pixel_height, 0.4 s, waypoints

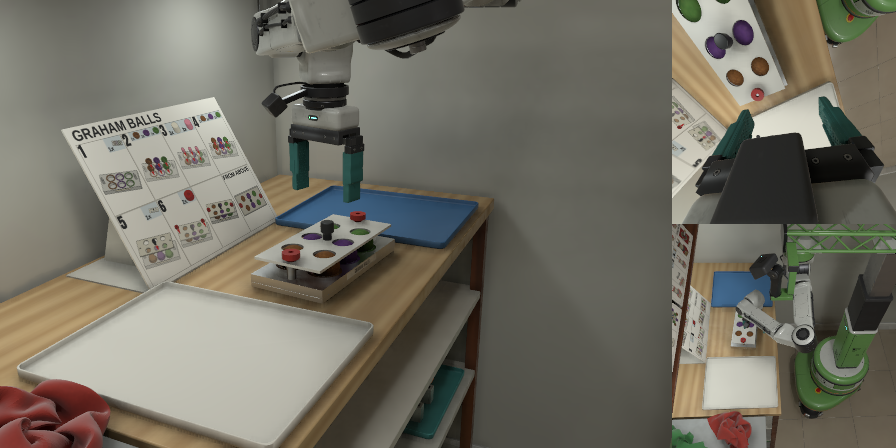R -18 258 935, -1 100 0, 75 1 -66, 94. Base. Camera 448, 0 32 95, 100 1 0

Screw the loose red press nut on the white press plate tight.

R326185191500499499500 B500500500
